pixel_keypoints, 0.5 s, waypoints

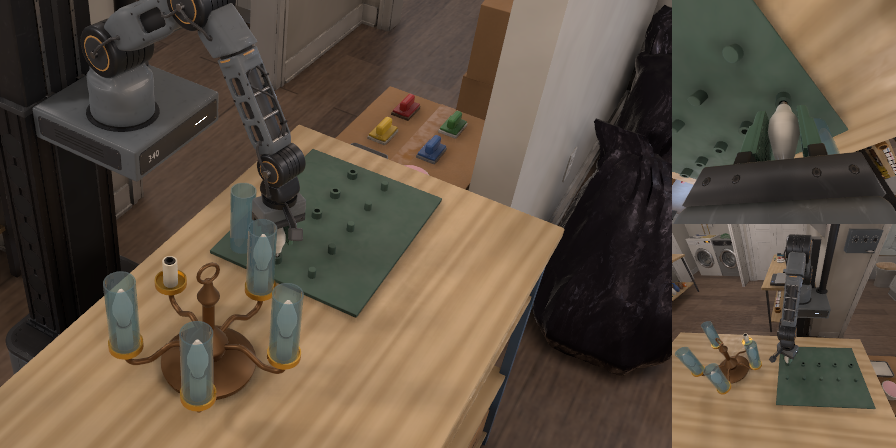R -121 29 1793, -8 76 64, -85 28 -45, 32. Base. Camera 1259, 9 -76 -64

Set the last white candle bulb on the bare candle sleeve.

R432402454438467458422483454 B500500500
